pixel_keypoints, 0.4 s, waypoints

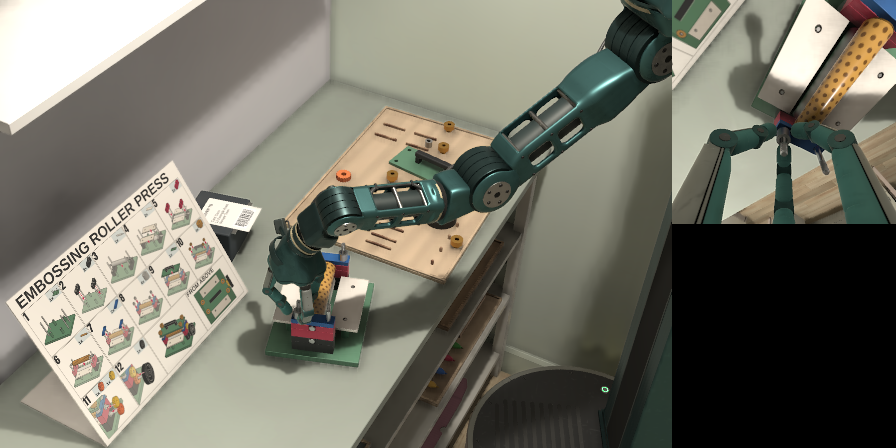R -66 149 1666, 0 77 64, 99 11 -13, 21, tips 0 -19 152, 16 9 152, -16 10 152. Base. Camera 1303, 1 -76 -65

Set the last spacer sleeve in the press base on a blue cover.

R460529489448605490474609490t500499500i500500500m500500500 B500500500
